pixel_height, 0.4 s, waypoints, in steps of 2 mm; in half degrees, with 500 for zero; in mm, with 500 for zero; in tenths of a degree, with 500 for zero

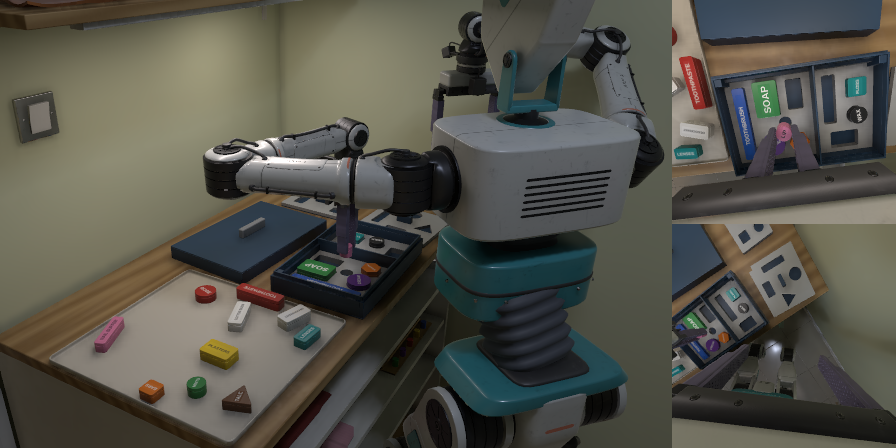R 303 429 1369, 0 100 0, 94 0 33, 128. L 37 630 1234, 0 100 0, 46 0 89, 27. Base. Camera 1523, 1 42 91, 100 -2 0

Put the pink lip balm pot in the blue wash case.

R461142547 L347246443500501499494 B500500500
